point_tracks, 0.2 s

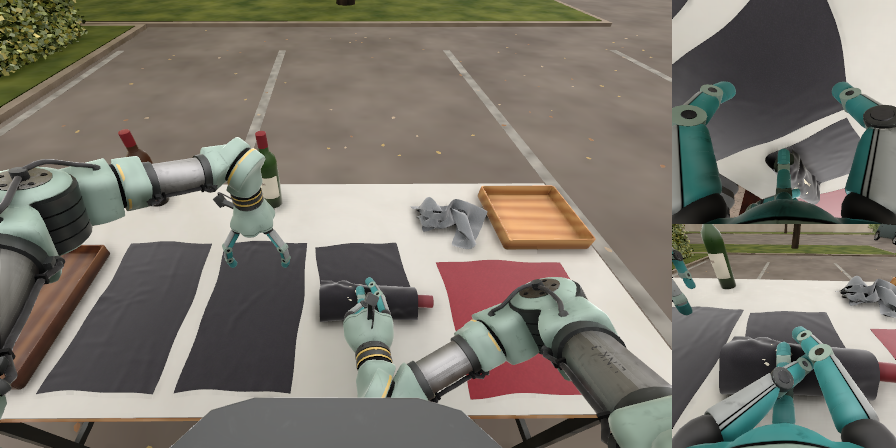R 53 136 661, -6 -54 84, 87 38 30, 30, tips 0 34 130, 13 13 155, -14 8 156. L -173 61 732, 0 71 71, 0 -71 71, 118, tips 0 67 147, 58 -33 147, -58 -34 147. Base. Head 0 45. Camera 1471, 0 -71 -71
0: (368.8, 336.0, 0.560)
1: (350.3, 284.0, 0.654)
2: (370.3, 291.6, 0.669)
3: (0.000, 0.034, 0.130)
4: (0.013, 0.013, 0.155)
5: (-0.014, 0.008, 0.156)
10: (250.5, 211.6, 0.647)
11: (265.1, 228.1, 0.781)
12: (255.1, 273.8, 0.683)
13: (0.000, 0.067, 0.147)
14: (0.058, -0.033, 0.147)
15: (-0.058, -0.034, 0.147)
base: (0.000, 0.000, 0.000)
head: (0.002, 0.784)

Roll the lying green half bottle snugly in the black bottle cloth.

0: (368.9, 336.6, 0.562)
1: (348.2, 284.2, 0.655)
2: (372.6, 293.5, 0.673)
5: (-0.033, 0.019, 0.158)
10: (251.0, 211.4, 0.647)
11: (265.5, 227.7, 0.782)
12: (255.4, 274.1, 0.683)
13: (0.000, 0.069, 0.147)
14: (0.060, -0.035, 0.147)
15: (-0.060, -0.035, 0.147)
head: (0.003, 0.784)
